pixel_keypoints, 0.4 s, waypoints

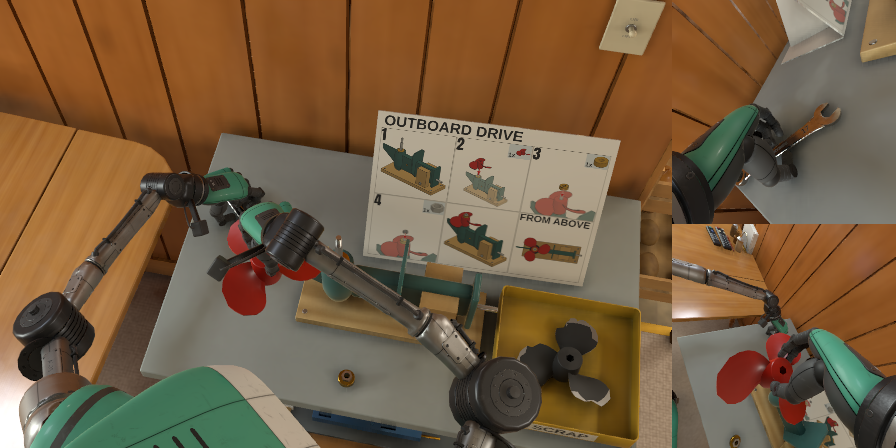R -111 48 1275, 0 52 85, -44 -76 47, 38, tips 15 20 124, 24 74 125, 6 72 125, -10 43 56, -22 41 51. L -189 -21 1668, 13 45 88, -85 51 -13, 15, tips 18 -26 106, 17 -68 108, 7 -43 74, -10 -40 66, -22 -39 60. Base. Camera 1417, -1 -52 -86

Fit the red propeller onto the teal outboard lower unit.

R500419529507499530495469524t501520496i499489498m499490497r500500500l500500500 L391438500398489500413476500t500500500i501500500m500500500r500500500l500499499 B500500500
